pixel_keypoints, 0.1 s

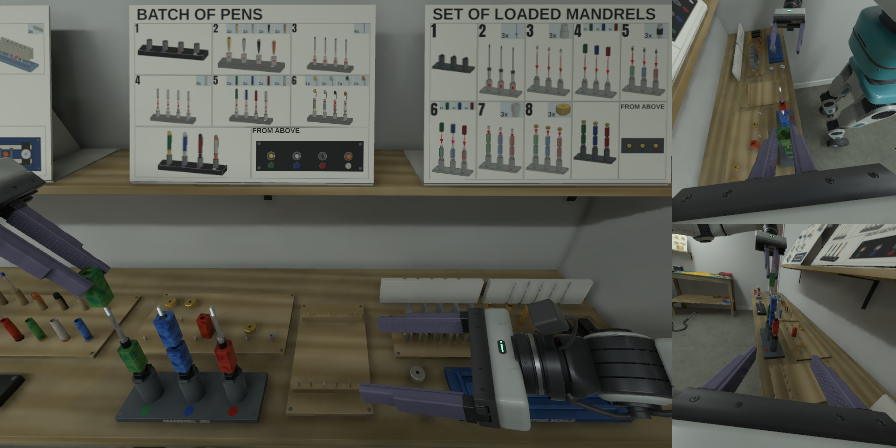R 60 181 411, -89 14 43, 31 -49 81, 100. L -327 70 392, 62 68 40, -1 51 -86, 21. Base. Head 4 31. Camera 1367, 0 -86 -52

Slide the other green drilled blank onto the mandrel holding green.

L160493513247596523263573500
